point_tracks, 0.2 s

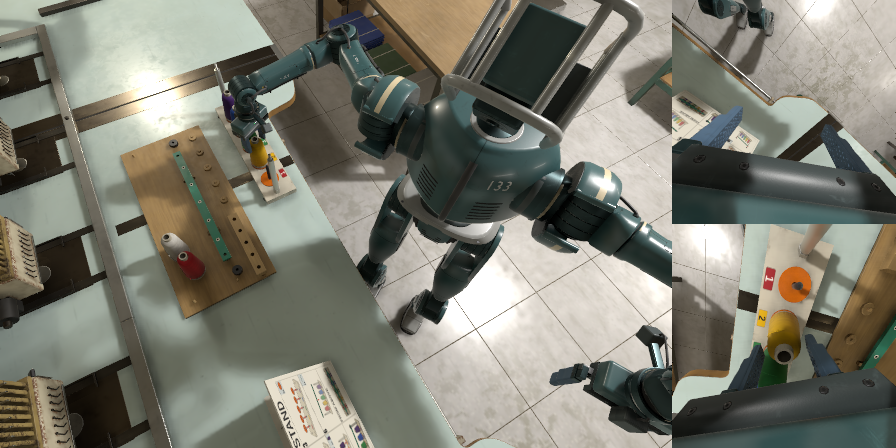R -252 -256 1179, -3 45 89, -54 74 -40, 57. L 428 294 630, -3 46 89, 85 49 -22, 110. Base. Camera 1068, 3 -46 -89
0: (247.5, 113.6, 1.072)
1: (261.9, 133.0, 1.194)
2: (246.4, 149.2, 1.163)
10: (645.9, 395.2, 0.523)
11: (630.8, 422.2, 0.616)
12: (553.3, 376.3, 0.645)
base: (0.000, 0.000, 0.000)

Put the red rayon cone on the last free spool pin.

0: (246.8, 110.8, 1.062)
1: (261.4, 130.7, 1.184)
2: (245.7, 146.9, 1.153)
